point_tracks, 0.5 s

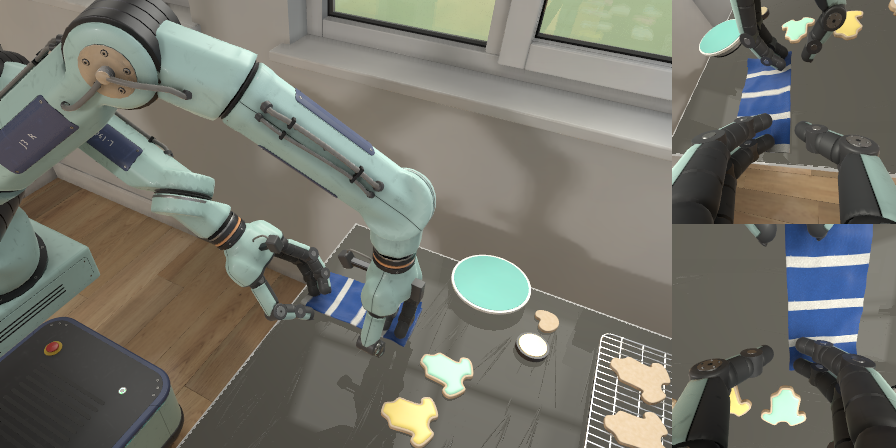R 81 181 832, 0 74 67, 54 -56 62, 27, tips 0 -25 176, 15 24 178, -15 24 178. L -45 129 887, 67 62 41, -36 76 -54, 27, tips 0 26 176, 15 -24 178, -15 -24 178. Camera 1475, 0 -75 -66
0: (389.8, 285.2, 0.752)
1: (377.7, 344.2, 0.817)
2: (391.6, 324.1, 0.847)
3: (0.000, -0.025, 0.176)
4: (0.015, 0.024, 0.178)
5: (-0.015, 0.024, 0.178)
10: (258.9, 256.5, 0.837)
11: (303.8, 308.9, 0.874)
12: (314.5, 286.1, 0.900)
13: (0.000, 0.026, 0.176)
14: (0.015, -0.024, 0.178)
15: (-0.015, -0.024, 0.178)

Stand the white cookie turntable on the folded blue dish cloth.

0: (389.5, 282.5, 0.743)
1: (375.7, 344.1, 0.806)
2: (392.4, 319.4, 0.841)
3: (0.000, -0.031, 0.176)
4: (0.015, 0.030, 0.178)
5: (-0.015, 0.030, 0.178)
10: (256.4, 253.0, 0.828)
11: (300.5, 309.0, 0.861)
12: (313.8, 281.3, 0.893)
13: (0.000, 0.032, 0.176)
14: (0.015, -0.030, 0.178)
15: (-0.015, -0.030, 0.178)
